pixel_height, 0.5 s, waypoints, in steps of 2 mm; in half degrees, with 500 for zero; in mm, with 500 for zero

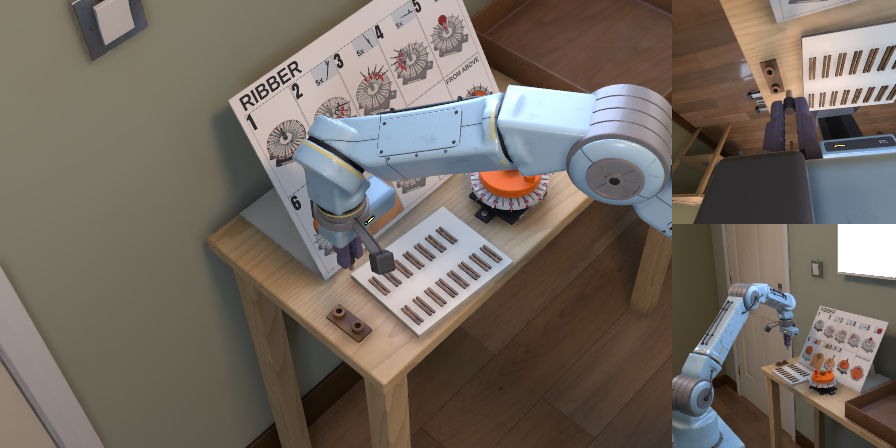R -70 1012 790, -1 100 0, 71 1 70, 11. Camera 1887, -6 77 64, 100 8 0

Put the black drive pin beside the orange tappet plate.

R448166439500500499489
